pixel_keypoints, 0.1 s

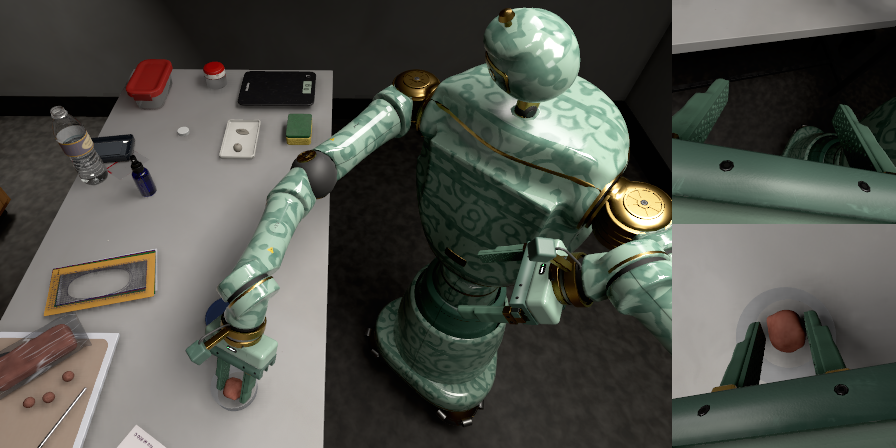R -173 278 761, -21 87 45, -88 -36 30, 37. L 215 89 677, -67 13 73, 45 -72 53, 96. Camera 788, 0 -63 -78

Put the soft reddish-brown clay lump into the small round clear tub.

R406663501411753502385732500 L721582499650542501629636497
